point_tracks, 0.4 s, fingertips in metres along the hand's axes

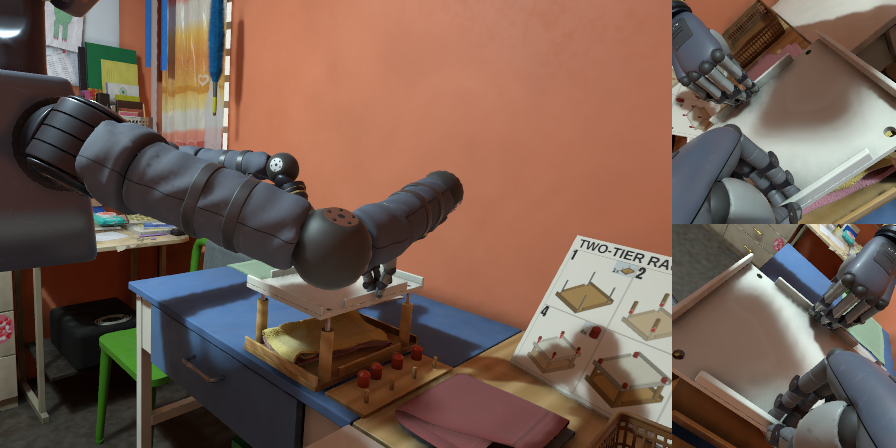R 74 122 894, -7 98 18, -71 -18 68, 0, tips 16 39 124, 21 54 126, 4 54 125, -13 54 122, -28 50 110. L -69 87 1032, -7 98 18, -70 -17 69, 0, tips 15 -38 123, 21 -52 125, 4 -53 126, -13 -53 121, -28 -49 110. Base. Camera 432, 7 -98 -18
0: (380.8, 225.3, 0.872)
1: (379.1, 290.3, 0.887)
2: (370.8, 287.4, 0.900)
3 thumb: (0.016, 0.039, 0.124)
4 index: (0.021, 0.054, 0.126)
5 middle: (0.004, 0.054, 0.125)
6 ring: (-0.013, 0.054, 0.122)
7 little: (-0.028, 0.050, 0.110)
10: (305.7, 208.4, 1.010)
11: (299.5, 262.8, 1.039)
12: (305.6, 265.0, 1.025)
13 thumb: (0.015, -0.038, 0.123)
14 index: (0.021, -0.052, 0.125)
15 middle: (0.004, -0.053, 0.126)
16 ring: (-0.013, -0.053, 0.121)
17 little: (-0.028, -0.049, 0.110)
base: (0.000, 0.000, 0.000)

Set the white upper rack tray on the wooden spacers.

0: (380.3, 228.8, 0.873)
1: (378.7, 293.8, 0.887)
2: (370.4, 290.8, 0.901)
3 thumb: (0.020, 0.077, 0.102)
4 index: (0.019, 0.029, 0.113)
5 middle: (0.005, 0.043, 0.120)
6 ring: (-0.012, 0.047, 0.119)
10: (305.7, 211.4, 1.012)
11: (299.4, 265.6, 1.040)
12: (305.5, 267.8, 1.026)
13 thumb: (0.021, -0.072, 0.105)
14 index: (0.019, -0.032, 0.115)
15 middle: (0.005, -0.041, 0.119)
16 ring: (-0.012, -0.048, 0.119)
